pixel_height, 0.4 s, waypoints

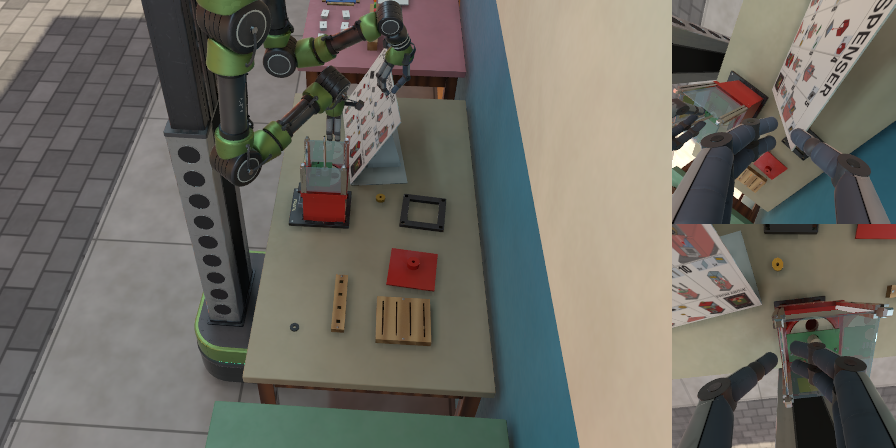R -4 1267 1530, 0 100 -2, -8 -2 -100, 13, tips 0 -15 145, 12 15 147, -12 15 147. L 165 1200 1661, -21 96 -15, 88 26 40, 14, tips 0 16 145, 12 -15 146, -12 -15 146. Base. Camera 1538, 0 74 68, 100 0 0

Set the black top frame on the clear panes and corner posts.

R334131277500500500501t500500500i500500500m500500500 L389088338501501500501t500501500i500500500m500501500 B500499500
